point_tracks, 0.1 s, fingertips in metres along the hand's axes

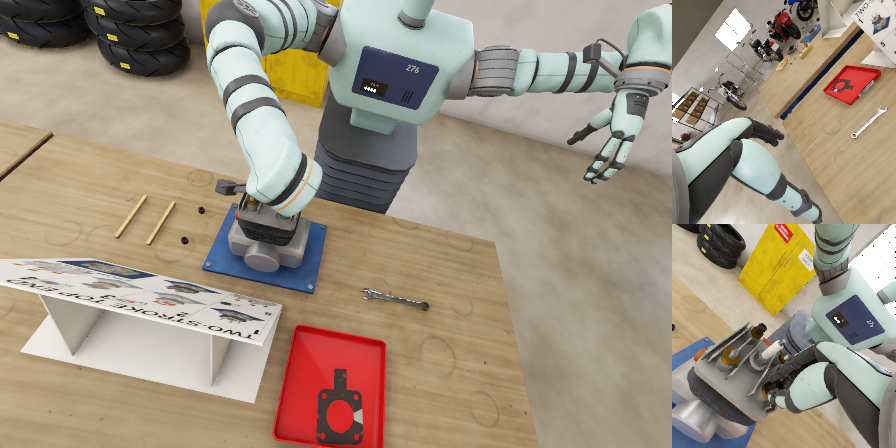R -91 -39 556, -21 54 81, 20 -79 58, 6, tips 13 30 105, 21 49 106, 5 47 105. L 442 -120 539, -21 57 79, 14 -79 60, 81, tips 13 10 103, 18 -89 104, 3 -90 105. Base. Camera 665, 20 -57 -79
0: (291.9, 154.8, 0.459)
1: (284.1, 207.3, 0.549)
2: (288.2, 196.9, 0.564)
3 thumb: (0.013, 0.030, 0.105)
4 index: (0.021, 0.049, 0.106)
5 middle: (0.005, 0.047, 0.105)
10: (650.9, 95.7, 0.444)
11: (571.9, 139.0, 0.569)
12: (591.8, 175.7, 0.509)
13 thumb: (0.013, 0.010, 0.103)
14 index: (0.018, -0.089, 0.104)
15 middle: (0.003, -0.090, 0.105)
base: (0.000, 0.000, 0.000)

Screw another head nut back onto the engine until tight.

0: (291.1, 153.4, 0.460)
1: (281.9, 205.1, 0.551)
2: (289.3, 199.3, 0.562)
3 thumb: (0.017, 0.042, 0.101)
4 index: (0.018, 0.040, 0.103)
5 middle: (0.005, 0.044, 0.103)
10: (650.6, 95.6, 0.444)
11: (571.8, 139.0, 0.569)
12: (591.7, 175.7, 0.509)
